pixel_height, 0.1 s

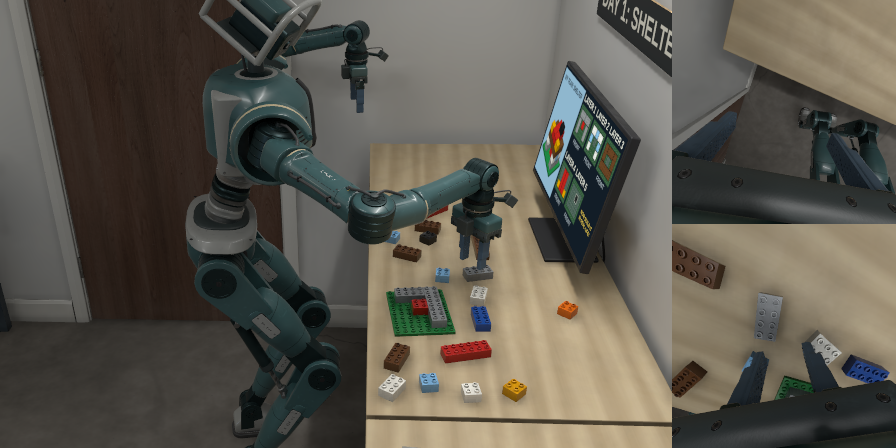R 301 864 1439, 0 100 0, 58 0 -82, 44. L 56 732 2143, 1 100 0, 13 0 -99, 110. Base. Camera 934, 0 47 88, 100 1 0

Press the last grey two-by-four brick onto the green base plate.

R477254065500530499500 L356101202 B500500500
